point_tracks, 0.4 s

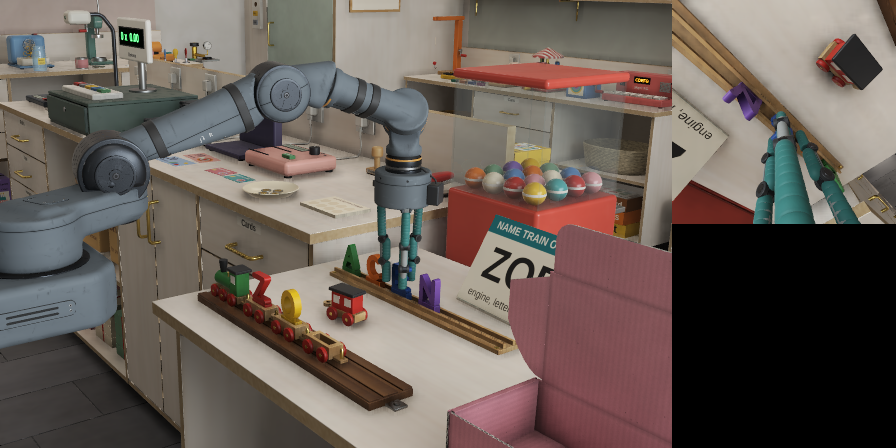R 117 95 1554, -1 96 29, -81 16 -56, 37. Base. Camera 572, 1 -96 -28
0: (400.9, 211.8, 1.520)
1: (410.9, 272.1, 1.570)
2: (386.8, 278.2, 1.538)
base: (0.000, 0.000, 0.000)

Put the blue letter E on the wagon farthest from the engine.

0: (400.8, 211.8, 1.520)
1: (406.1, 273.3, 1.564)
2: (391.7, 277.0, 1.544)
